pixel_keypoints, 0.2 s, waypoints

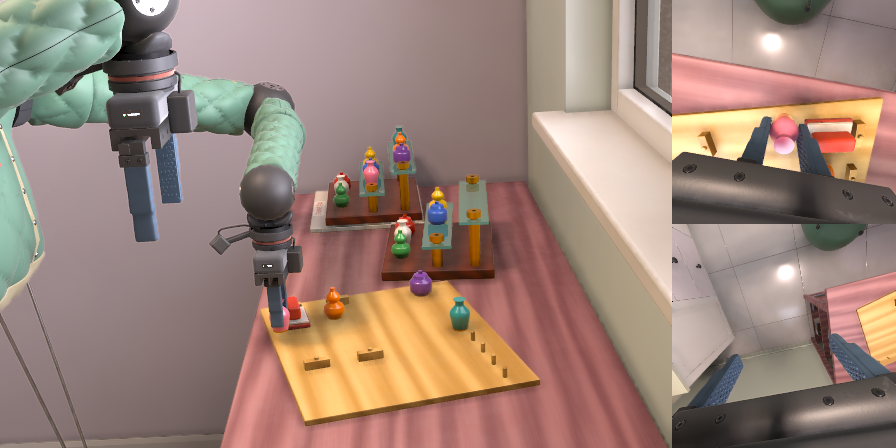R -173 -15 990, 7 95 31, 4 -32 95, 110. L -93 148 1645, 7 95 31, 9 -32 94, 33. Base. Camera 1463, -7 -95 -31

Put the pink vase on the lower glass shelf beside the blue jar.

R308296500309508499336448500 L434505494443601493439618496 B500500500
